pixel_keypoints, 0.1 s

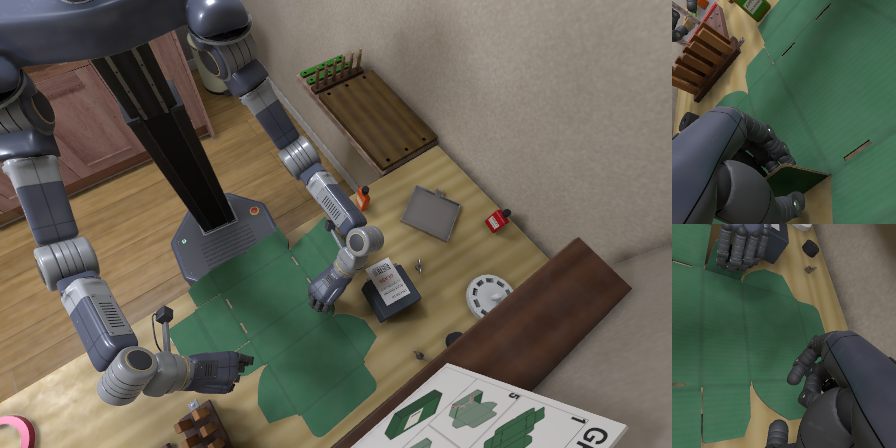R -240 314 742, -7 42 91, 99 -3 10, 21, tips 16 22 106, 17 72 107, 6 44 74, -10 40 66, -22 39 60. L -32 194 908, 1 52 85, 81 -51 31, 20, tips 15 -29 124, 21 -64 125, 4 -64 125, -12 -65 121, -28 -67 110. Base. Camera 953, 7 -42 -90

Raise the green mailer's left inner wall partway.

R379704500385708501400706500t500500500i500500500m500500500r500500500l500500500 L486578500t500500500i500500500m500500500r500500500l500500500 B500500500
